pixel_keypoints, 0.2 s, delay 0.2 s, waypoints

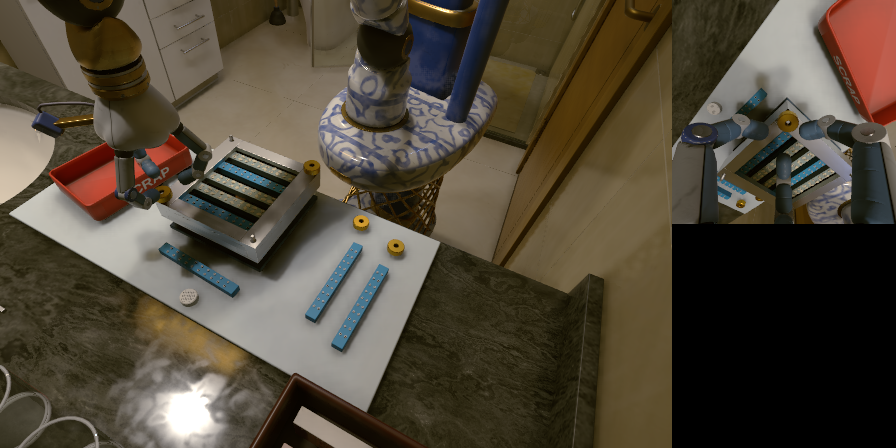R -237 -53 522, -4 64 76, 23 -74 63, 38, tips 0 -27 132, 23 13 133, -24 13 133. Camera 481, 4 -64 -77

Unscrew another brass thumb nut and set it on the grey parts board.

R288329504308464502336420505t500500500i500500500m500500500
